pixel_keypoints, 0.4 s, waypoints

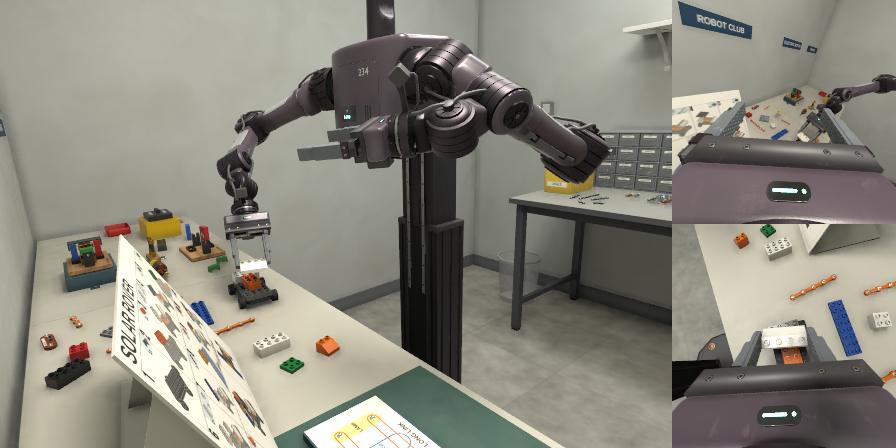R -202 90 1030, 22 89 -40, -96 12 -26, 62. L -24 -131 691, -91 2 40, 36 -40 84, 110. Base. Camera 1233, -6 -97 -25

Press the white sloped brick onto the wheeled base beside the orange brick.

R400495517426553527397562518 L555367500499366500468395500 B500500500
